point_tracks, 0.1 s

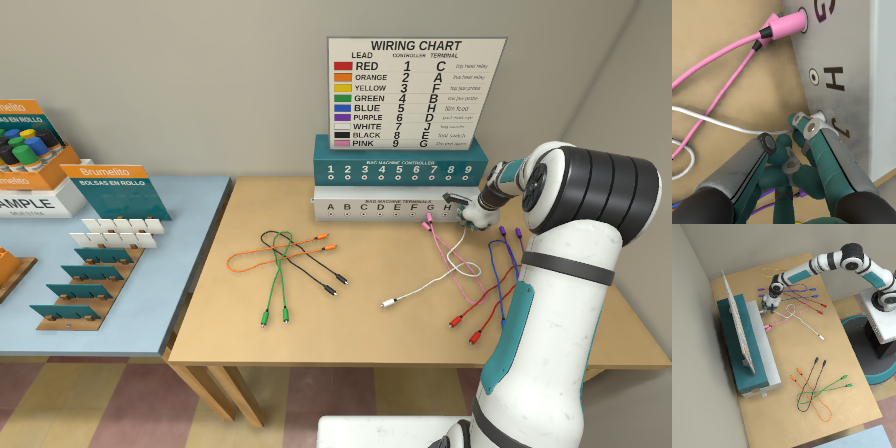R 400 7 950, 0 44 90, 95 -27 13, 15, tips 0 23 108, 20 -5 152, 12 15 152, 3 -4 127, 22 9 83. Base. Head 0 45. Camera 1557, 0 -71 -71
0: (482.8, 206.3, 0.843)
1: (460.9, 227.0, 0.948)
2: (471.3, 223.9, 0.953)
3: (0.000, 0.023, 0.108)
4: (0.020, -0.005, 0.152)
5: (0.012, 0.015, 0.152)
6: (0.003, -0.004, 0.127)
7: (0.022, 0.009, 0.083)
base: (0.000, 0.000, 0.000)
head: (0.001, 0.785)

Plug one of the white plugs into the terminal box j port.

0: (482.7, 206.0, 0.843)
1: (458.9, 227.4, 0.948)
2: (473.2, 223.0, 0.954)
3: (0.000, 0.028, 0.100)
4: (0.027, -0.005, 0.152)
5: (0.016, 0.020, 0.152)
6: (0.008, -0.012, 0.115)
7: (0.020, 0.007, 0.093)
